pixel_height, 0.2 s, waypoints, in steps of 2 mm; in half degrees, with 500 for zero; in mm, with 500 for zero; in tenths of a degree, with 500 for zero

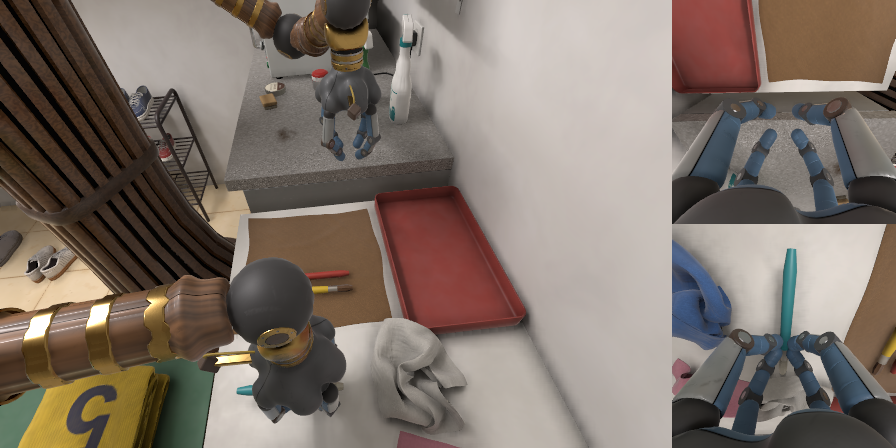R -74 546 147, 0 100 0, 65 0 76, 12, tips 0 -16 177, 16 5 177, 3 16 176, -13 -4 177. L 10 409 614, 0 100 0, -65 0 -76, 39, tips 0 30 179, 29 0 179, 0 -29 178, -30 0 179. Base. Camera 1419, -4 74 68, 100 5 0

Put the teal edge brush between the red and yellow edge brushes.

R310358438500500500488t500508496i488495493m497490495r510505495 L348146505500500500499t500500499i500500500m500500500r500500500 B500500500
